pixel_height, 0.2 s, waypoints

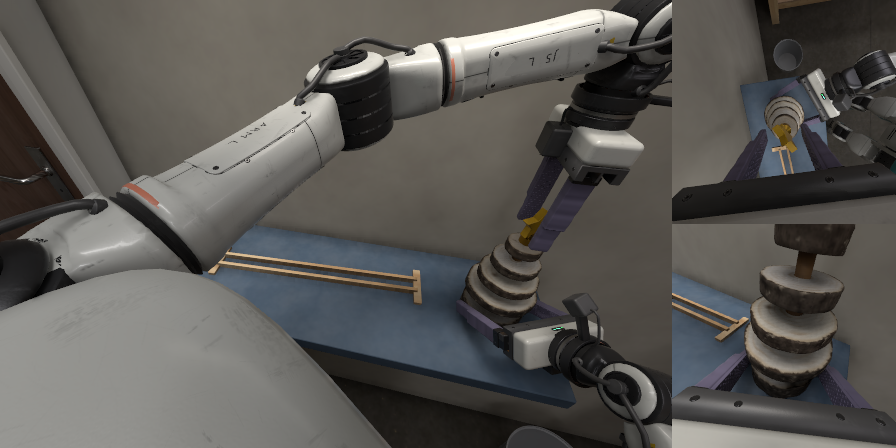R 308 495 342, -15 53 84, 98 0 18, 109. L 308 294 342, 0 100 0, -23 0 -97, 62. Base. Head 49 40. Camera 515, 0 64 77, 100 0 0

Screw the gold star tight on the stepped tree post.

R489302020500500500490 L533226222500447500500 B500500500
